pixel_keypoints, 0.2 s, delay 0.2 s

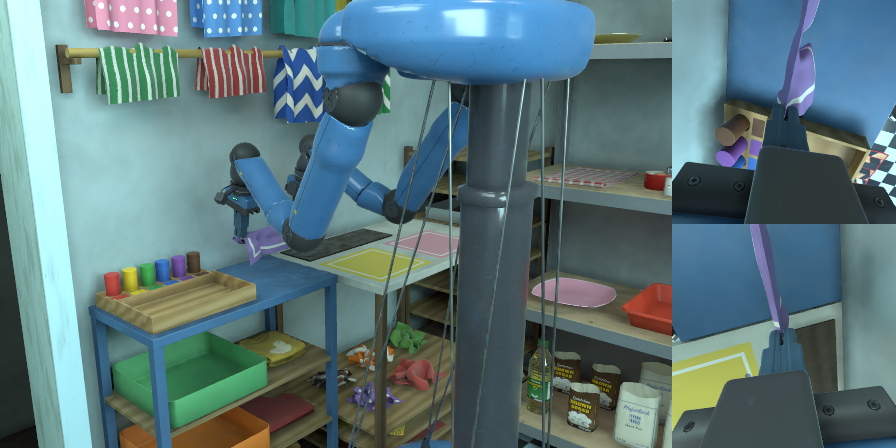R -121 -18 1905, -23 91 34, -71 -40 58, 2. L -263 21 1758, -12 88 47, 71 41 -58, 2. Base. Camera 1323, -1 -97 -24

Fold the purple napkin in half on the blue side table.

R467434500460491501457488499 L407452500408513498401506501 B500500500
